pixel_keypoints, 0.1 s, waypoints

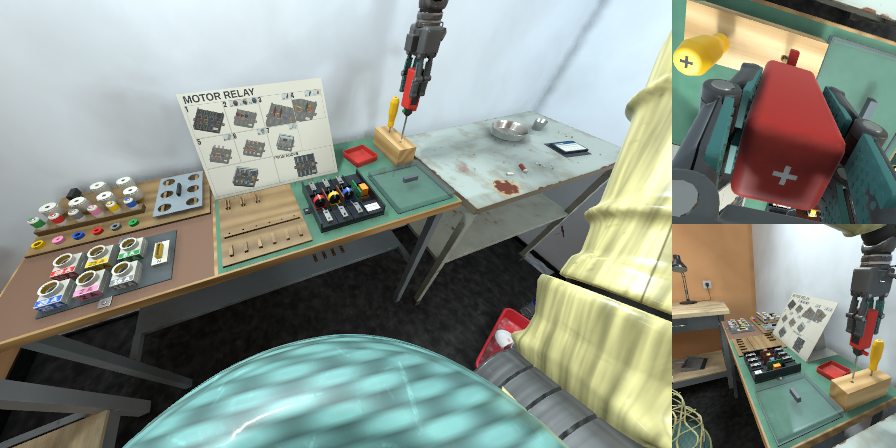R 240 -426 699, -1 67 74, 35 70 -63, 42. Camera 481, 0 -67 -74

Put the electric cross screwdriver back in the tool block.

R586230514570298508579306517
